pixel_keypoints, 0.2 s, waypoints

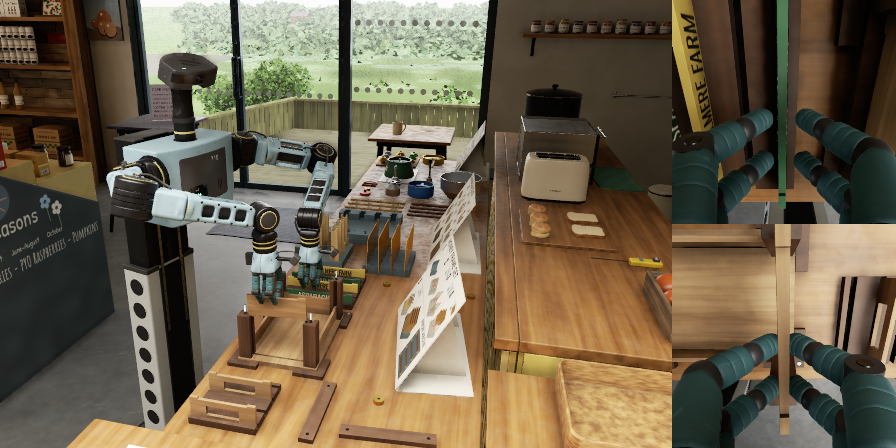R -172 190 1494, 4 94 33, -25 33 -91, 1, tips 19 -9 130, 19 9 131, -19 9 131, -19 -9 130. L -81 188 1855, 0 94 35, -25 33 -91, 15, tips 19 16 131, 19 -16 131, -19 -16 131, -19 16 131. Base. Camera 1676, 0 -94 -35

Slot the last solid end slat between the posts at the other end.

R430546501433608499431611503t500520489i500468478m500468477r500530479 L473535500472589502475584498t500500500i500501500m500501500r500500500 B500500500
